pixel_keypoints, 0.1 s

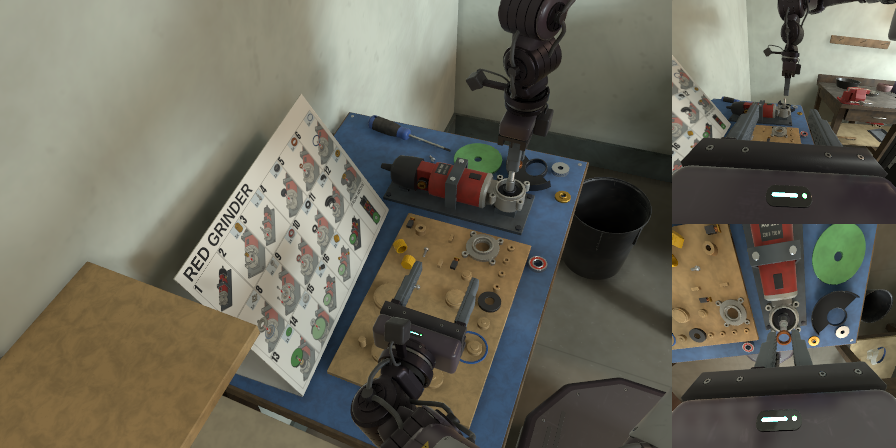R 321 -115 1060, 11 65 75, 47 -70 54, 21. L 149 77 823, 43 -71 55, 89 26 -37, 70. Base. Camera 898, -12 -65 -75

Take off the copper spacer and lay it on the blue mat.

R702331494690415501696405488 L575689500 B500500500
